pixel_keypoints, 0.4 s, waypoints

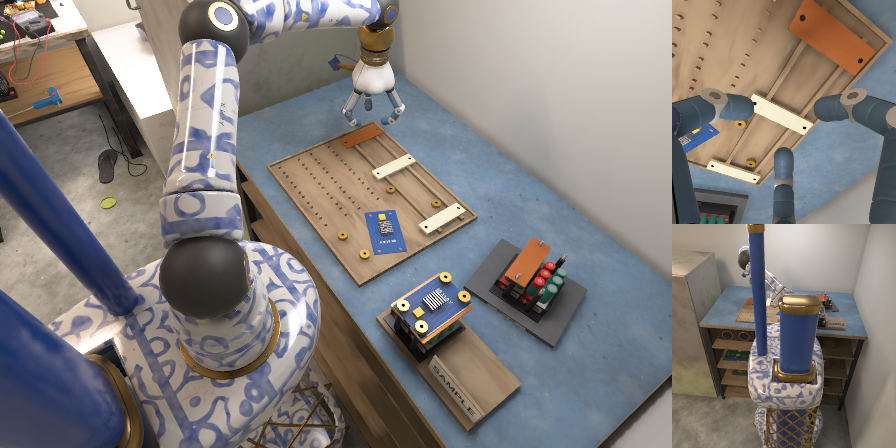R 78 -241 960, 0 61 79, 82 -45 34, 52, tips 0 -34 135, 29 17 135, -30 17 135. Base. Camera 1597, 2 -61 -79

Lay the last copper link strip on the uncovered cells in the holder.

R518274574502347565528332567t500500500i501500501m500500500 B500500500
